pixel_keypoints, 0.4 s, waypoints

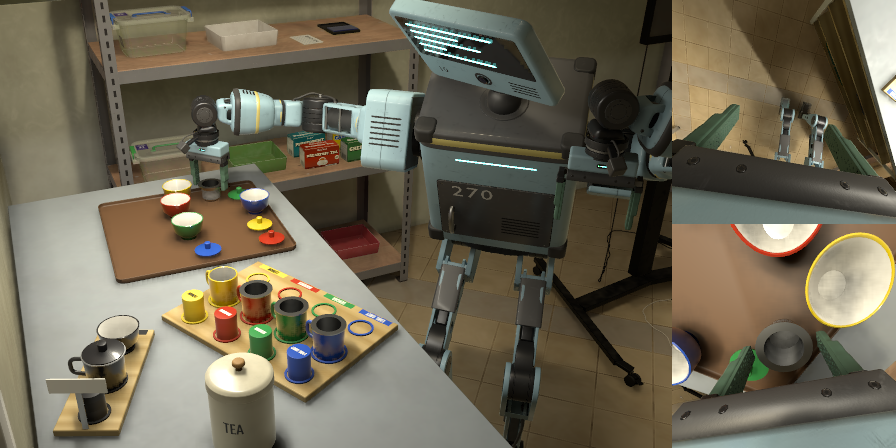R -349 -114 2031, 0 89 46, -91 -19 36, 81. L 459 -13 1306, 0 89 46, -94 -15 29, 110. Base. Camera 1654, 0 -89 -46

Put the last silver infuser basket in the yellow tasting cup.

R371378501390443501359434501 L765394500 B500500500
